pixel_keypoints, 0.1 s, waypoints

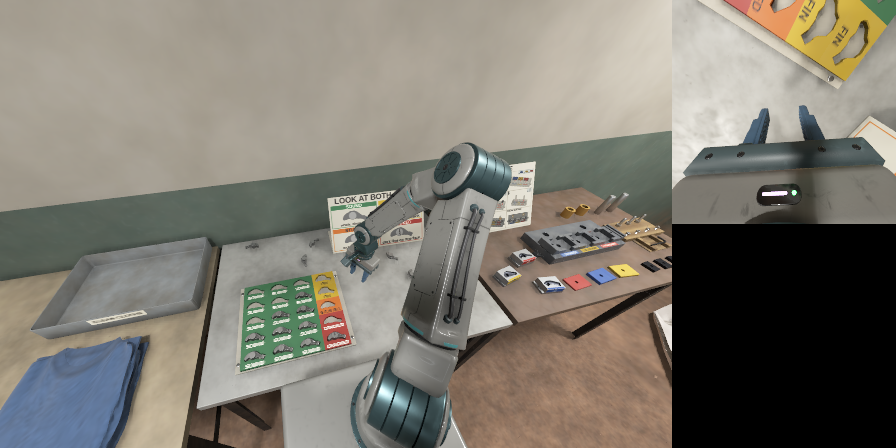R 83 187 868, -7 74 67, -74 -49 46, 42. Base. Camera 787, 0 -73 -68

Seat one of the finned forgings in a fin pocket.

R541537512542575514528562508 B501500500
